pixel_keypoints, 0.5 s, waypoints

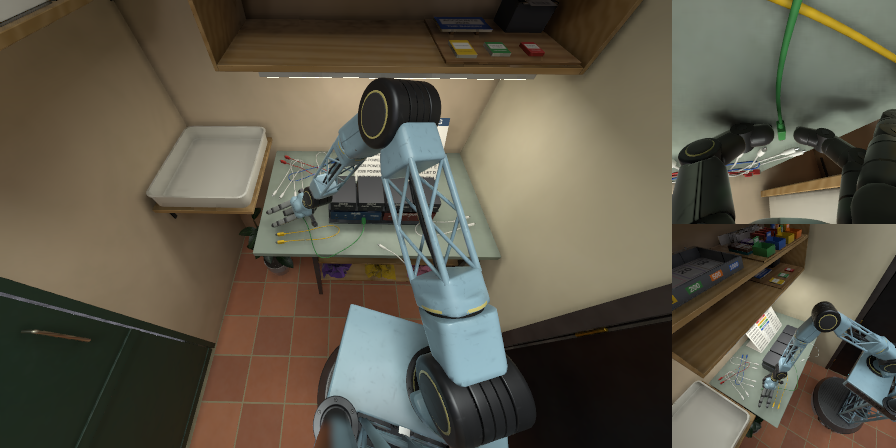R -183 -62 1102, -42 15 89, -83 33 -45, 23, tips 0 -24 158, 30 123 158, 0 22 160, -30 125 157. Base. Camera 896, 0 -55 -83

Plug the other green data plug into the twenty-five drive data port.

R468471499463478496458481502t500504500i500502498m500496500r500500501 B500500500
